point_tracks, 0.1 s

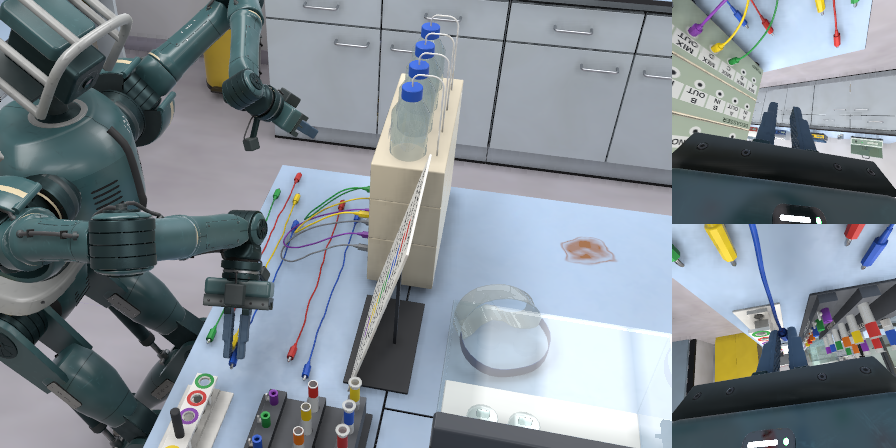R -171 214 1271, -7 99 -9, 99 7 -9, 12. L -60 -198 1581, 55 26 79, -63 -50 60, 19. Base. Camera 1048, 0 -77 -64
0: (239.6, 279.0, 1.281)
1: (224.2, 349.5, 1.272)
2: (242.8, 351.1, 1.269)
10: (270.9, 106.4, 1.486)
11: (300.8, 124.3, 1.592)
12: (312.1, 132.3, 1.569)
base: (0.000, 0.000, 0.000)

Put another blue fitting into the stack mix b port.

0: (237.6, 269.4, 1.243)
1: (231.1, 343.2, 1.231)
2: (243.3, 343.1, 1.230)
10: (265.4, 118.3, 1.455)
11: (296.3, 135.7, 1.562)
12: (307.7, 144.0, 1.539)
